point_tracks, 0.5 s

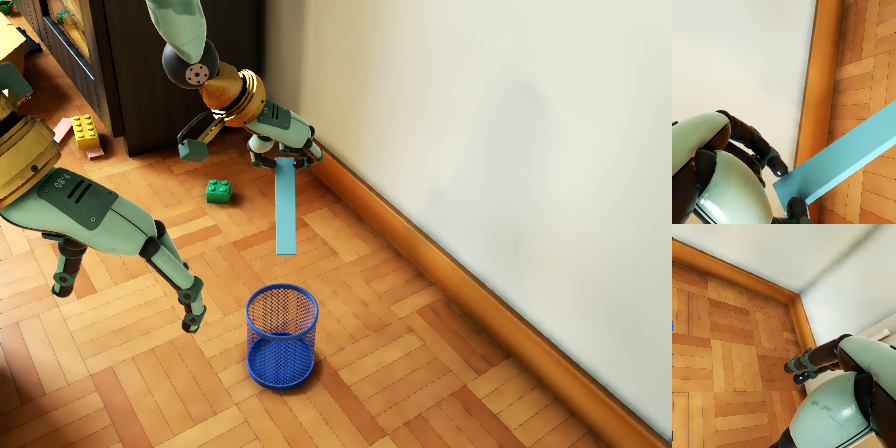R -152 54 437, -9 75 65, 98 17 -6, 81, tips 13 -10 103, 18 89 104, 3 90 105. L -64 -74 768, -7 46 88, -100 0 -8, 12, tips 15 -21 91, 15 -54 92, 5 -38 53. Camera 606, 8 -76 -64
0: (99.5, 162.1, 0.359)
1: (61.1, 284.6, 0.440)
2: (193.3, 309.3, 0.434)
3: (0.013, -0.010, 0.103)
4: (0.018, 0.089, 0.104)
5: (0.003, 0.090, 0.105)
10: (285.1, 106.2, 0.662)
11: (272.8, 165.4, 0.766)
12: (297.7, 165.7, 0.769)
13: (0.015, -0.021, 0.091)
14: (0.015, -0.054, 0.092)
15: (0.005, -0.038, 0.053)

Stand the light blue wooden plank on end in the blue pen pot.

0: (99.7, 161.7, 0.359)
1: (61.4, 284.2, 0.440)
2: (193.7, 308.8, 0.434)
10: (272.4, 113.1, 0.602)
11: (283.4, 159.7, 0.717)
12: (299.3, 162.9, 0.714)
13: (0.014, -0.030, 0.087)
14: (0.017, -0.043, 0.087)
